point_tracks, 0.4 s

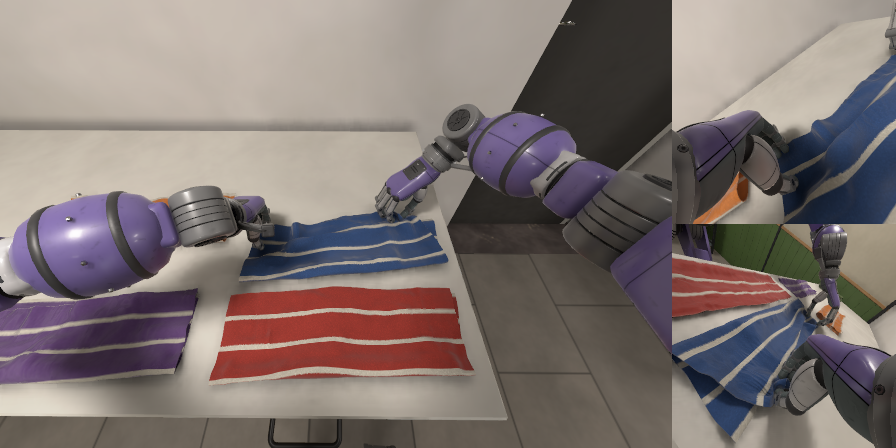R 148 -21 608, -2 63 77, -95 23 -21, 19, tips 16 36 121, 21 67 124, 4 72 124, -12 71 122. L -162 24 570, 2 60 80, 0 80 -60, 36, tips 15 -21 125, 21 -73 125, 5 -72 125, -12 -73 122. Base. Head 0 52. Camera 1280, 0 -62 -79
0: (410.8, 174.3, 0.515)
1: (405.4, 212.4, 0.612)
2: (390.6, 216.0, 0.604)
3: (0.016, 0.036, 0.121)
4: (0.021, 0.067, 0.124)
5: (0.004, 0.072, 0.124)
6: (-0.012, 0.071, 0.122)
10: (245.0, 196.3, 0.474)
11: (258.8, 244.6, 0.553)
12: (263.1, 223.5, 0.587)
13: (0.015, -0.021, 0.125)
14: (0.021, -0.073, 0.125)
15: (0.005, -0.072, 0.125)
16: (-0.012, -0.073, 0.122)
base: (0.000, 0.000, 0.000)
head: (0.000, 0.907)

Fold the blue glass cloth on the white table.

0: (410.1, 175.2, 0.517)
1: (402.2, 214.0, 0.612)
2: (392.8, 216.3, 0.607)
3: (0.016, 0.043, 0.120)
4: (0.021, 0.059, 0.123)
5: (0.004, 0.064, 0.124)
6: (-0.012, 0.063, 0.122)
10: (245.1, 196.5, 0.474)
11: (258.8, 244.8, 0.553)
12: (263.2, 223.5, 0.587)
15: (0.004, -0.072, 0.125)
16: (-0.012, -0.072, 0.122)
head: (0.000, 0.909)
